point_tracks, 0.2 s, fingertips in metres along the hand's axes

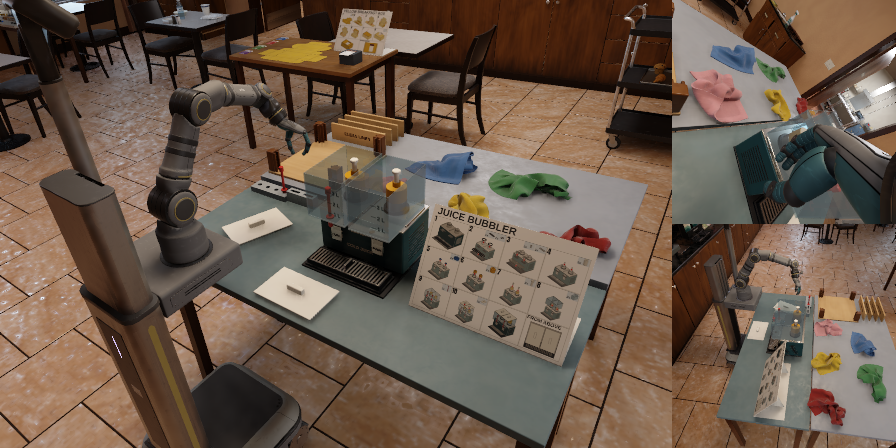R -123 -240 1644, 6 89 46, 99 2 -17, 26, tips 13 20 104, 18 59 105, 4 58 105. Base. Camera 1005, -7 -83 -55
0: (294.1, 114.3, 1.590)
1: (291.0, 150.2, 1.648)
2: (304.5, 150.1, 1.641)
3 thumb: (0.013, 0.020, 0.104)
4 index: (0.018, 0.059, 0.105)
5 middle: (0.004, 0.058, 0.105)
base: (0.000, 0.000, 0.000)

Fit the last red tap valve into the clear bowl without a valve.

0: (287.6, 116.0, 1.655)
1: (285.1, 150.8, 1.712)
2: (298.4, 149.9, 1.709)
